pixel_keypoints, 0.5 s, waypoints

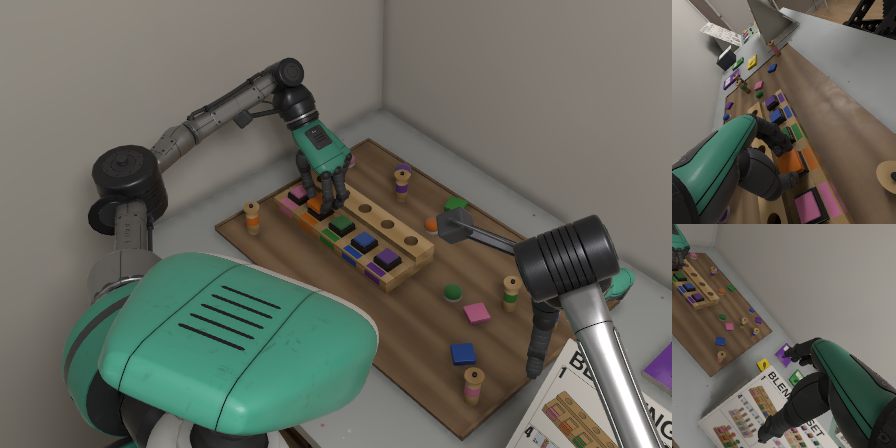R 223 103 836, 3 74 68, 52 -59 62, 96, tips 15 -12 123, 21 106 124, 4 106 125, -13 107 122, -28 104 102. L -27 -43 1433, 2 74 67, -67 -49 56, 27, tips 15 -24 124, 24 -66 125, 5 -67 125, -10 -43 56, -22 -41 51. Base. Camera 1009, -2 -73 -68

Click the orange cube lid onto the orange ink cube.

R737523500 L481393509478467506490480512t505458481i496524491m500520491r500500500l500500500
